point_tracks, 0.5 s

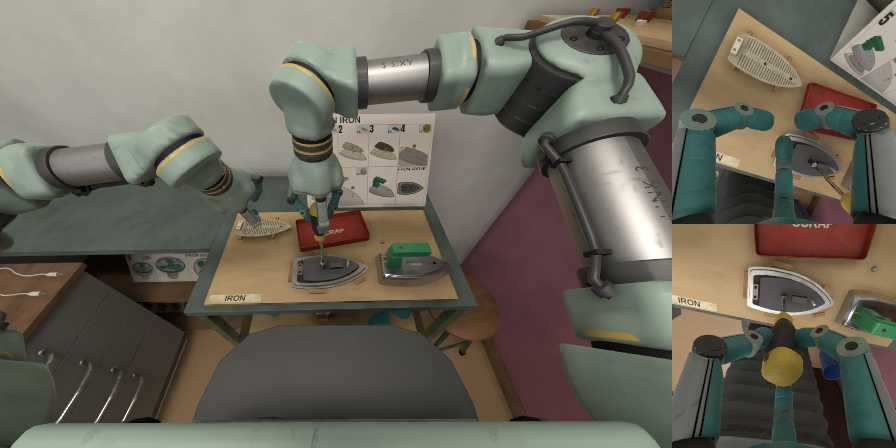R -34 -11 458, 0 67 75, 96 20 -18, 25, tips 0 -21 145, 17 11 145, -18 10 146. L -199 -41 525, 2 22 97, 47 -86 19, 23, tips 0 20 132, 17 -9 132, -17 -10 132. Base. Camera 560, 0 -67 -75
0: (314.1, 167.4, 0.368)
1: (307.9, 215.2, 0.462)
2: (328.9, 219.6, 0.454)
3: (0.000, -0.021, 0.145)
4: (0.017, 0.011, 0.145)
5: (-0.018, 0.010, 0.146)
10: (224.4, 185.9, 0.408)
11: (254.9, 198.0, 0.529)
12: (245.0, 213.4, 0.521)
13: (0.000, 0.020, 0.132)
14: (0.017, -0.009, 0.132)
15: (-0.017, -0.010, 0.132)
base: (0.000, 0.000, 0.000)

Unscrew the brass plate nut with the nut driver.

0: (314.5, 167.0, 0.368)
1: (313.6, 221.4, 0.449)
2: (323.4, 212.7, 0.465)
3: (0.000, 0.004, 0.131)
4: (-0.015, -0.009, 0.121)
5: (0.015, -0.008, 0.121)
10: (224.3, 186.0, 0.408)
11: (254.9, 198.0, 0.529)
12: (244.9, 213.5, 0.521)
14: (0.017, -0.010, 0.132)
